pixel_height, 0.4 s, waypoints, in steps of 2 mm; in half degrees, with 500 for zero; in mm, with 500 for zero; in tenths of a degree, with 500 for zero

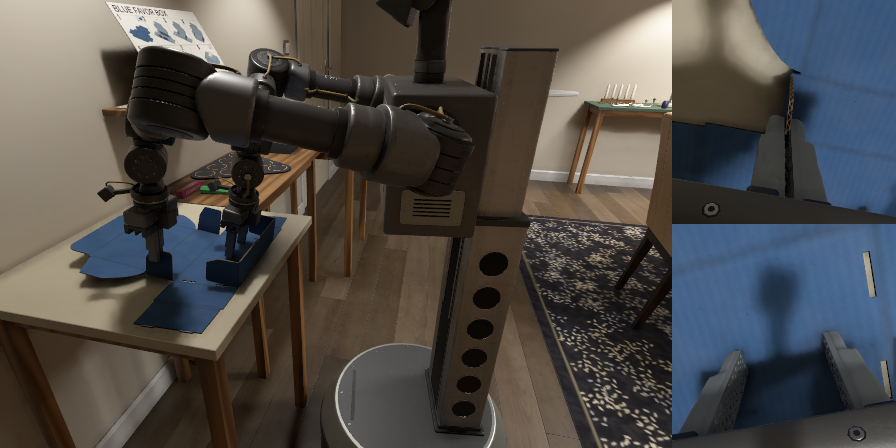R -247 465 853, -24 97 5, 20 0 98, 59. L -381 416 724, -12 99 2, 21 0 98, 2. Base. Camera 1242, 0 43 90, 100 -1 0

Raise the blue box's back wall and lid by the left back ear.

R235248383500501500500 L170254414504501515499 B500500500
